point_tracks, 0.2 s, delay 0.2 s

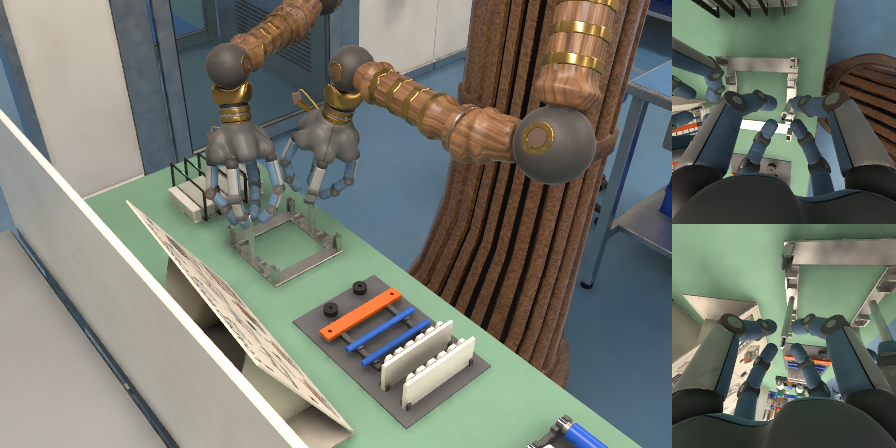R -168 -16 1347, 10 96 25, 98 -6 -18, 36, tips 0 -28 179, 28 0 179, 0 28 179, -28 0 179. L -50 -74 1415, -28 70 65, 9 -66 75, 36, tips 0 27 179, 27 0 179, 0 -28 179, -28 0 179. Base. Camera 928, 0 -79 -62
0: (239.4, 152.8, 1.317)
1: (233.8, 215.4, 1.352)
2: (261.9, 213.6, 1.342)
3: (0.000, -0.028, 0.179)
4: (0.028, 0.000, 0.179)
5: (0.000, 0.028, 0.179)
6: (-0.028, 0.000, 0.179)
10: (326.1, 140.1, 1.336)
11: (311.7, 178.1, 1.435)
12: (308.4, 195.1, 1.394)
13: (0.000, 0.027, 0.179)
14: (0.027, 0.000, 0.179)
15: (0.000, -0.028, 0.179)
16: (-0.028, 0.000, 0.179)
base: (0.000, 0.000, 0.000)

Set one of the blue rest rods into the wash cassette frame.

0: (232.0, 116.8, 1.324)
1: (216.5, 177.7, 1.375)
2: (259.4, 178.9, 1.350)
3: (0.000, -0.047, 0.179)
4: (0.047, 0.000, 0.179)
5: (0.000, 0.047, 0.179)
6: (-0.047, 0.000, 0.179)
10: (328.6, 131.3, 1.279)
11: (321.6, 171.6, 1.382)
12: (311.5, 187.4, 1.344)
15: (0.000, -0.027, 0.179)
16: (-0.027, 0.000, 0.179)
